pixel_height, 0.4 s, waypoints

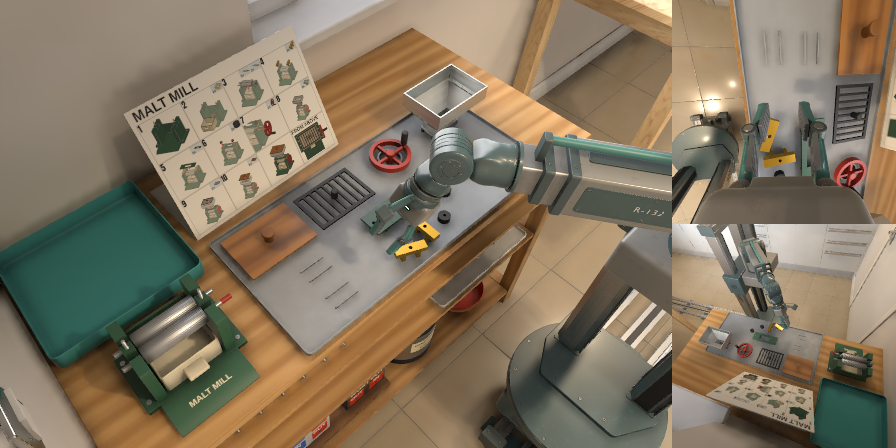R 87 854 620, -41 91 -4, -63 -25 74, 38. Base. Camera 970, -1 79 61, 100 1 0

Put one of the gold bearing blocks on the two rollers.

R427208094478499481500 B500500500
